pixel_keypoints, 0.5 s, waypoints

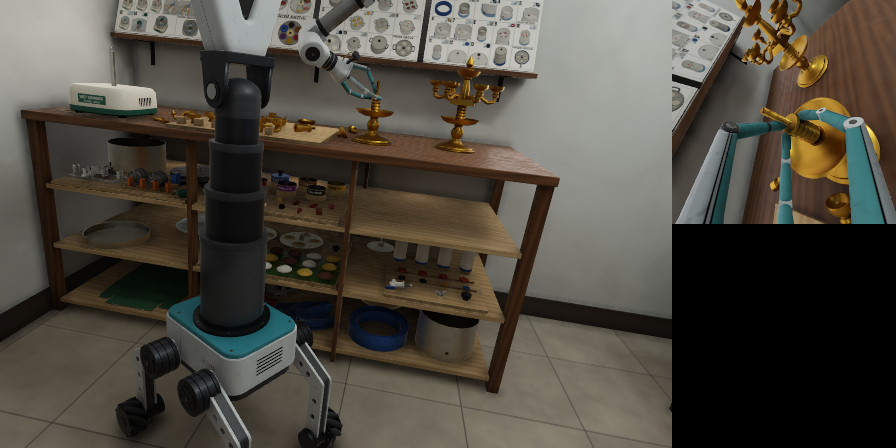R 142 -464 1507, 76 32 57, -40 92 2, 22, tips 0 -2 197, 28 16 200, -14 12 198. Base. Camera 1016, 10 -94 -33

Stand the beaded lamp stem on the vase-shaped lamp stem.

R514279499544287499533323500t500455502i517510500m478509502 B500500500
